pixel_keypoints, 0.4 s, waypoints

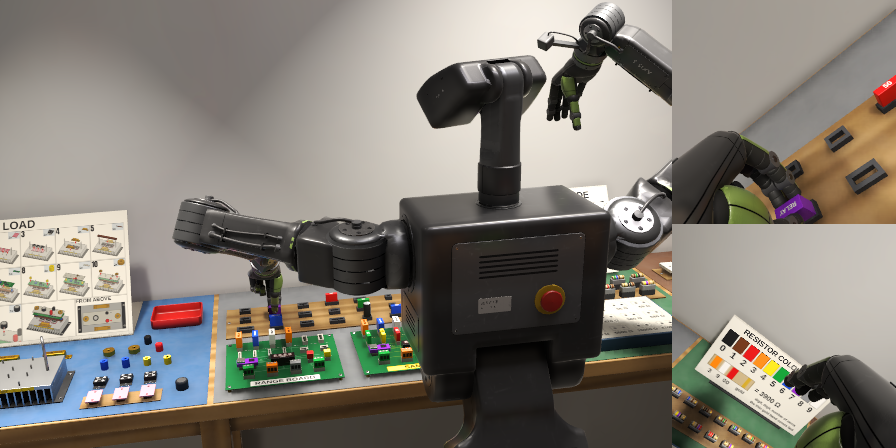R 476 -217 1502, 4 95 31, -13 -30 94, 96, tips 15 -12 123, 21 106 124, 4 106 125, -13 107 122, -28 104 102. L -147 195 1726, 4 93 35, 13 35 -93, 8, tips 15 -36 124, 24 -59 125, 6 -59 125, -10 -40 65, -21 -39 59. Base. Camera 753, -5 -95 -31

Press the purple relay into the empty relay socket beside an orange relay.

R729256500t500500500 L435546498438617500438611496t503477491i498512496m499511495r500500496l501499496 B500500500
